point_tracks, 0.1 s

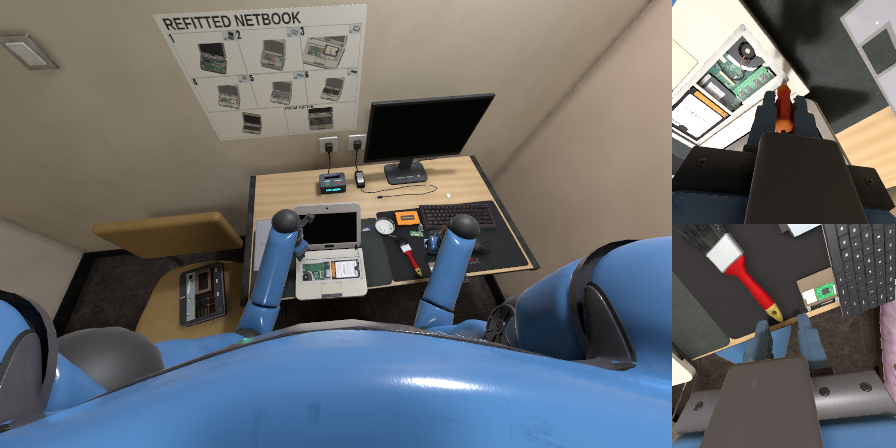R 339 122 805, 0 50 87, 99 9 -5, 30. L -135 107 811, 0 49 87, -70 -62 35, 20. Base. Head -5 60. Camera 1614, 0 -50 -87
0: (445.5, 243.4, 0.700)
1: (423.8, 256.8, 0.806)
2: (438.2, 258.2, 0.804)
10: (291.8, 238.3, 0.707)
11: (293.7, 249.3, 0.818)
12: (300.9, 256.7, 0.804)
base: (0.000, 0.000, 0.000)
head: (-0.081, 1.051)

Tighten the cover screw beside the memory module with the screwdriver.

0: (445.4, 243.2, 0.701)
1: (423.8, 256.7, 0.806)
2: (438.1, 258.1, 0.804)
10: (292.0, 238.4, 0.710)
11: (296.8, 250.7, 0.819)
12: (298.0, 255.8, 0.809)
